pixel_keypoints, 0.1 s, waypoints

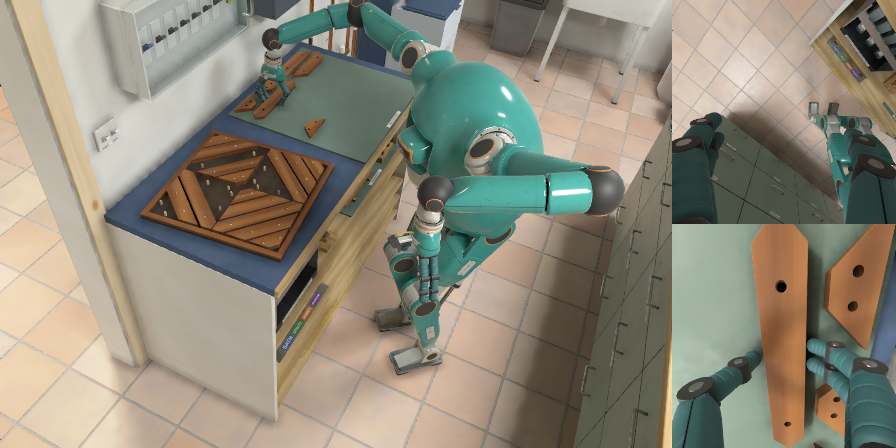R -225 -449 2074, -7 69 72, -90 -35 25, 49, tips 0 -33 145, 12 33 147, -12 33 147. L 179 104 1293, -7 69 72, -26 -71 66, 126, tips 0 75 145, 12 -74 147, -12 -74 147. Base. Camera 1209, 6 -70 -71

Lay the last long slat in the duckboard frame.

R437269500444316501430310499t500504501i500495500m500495500 L588512500567532500590606500 B500500500
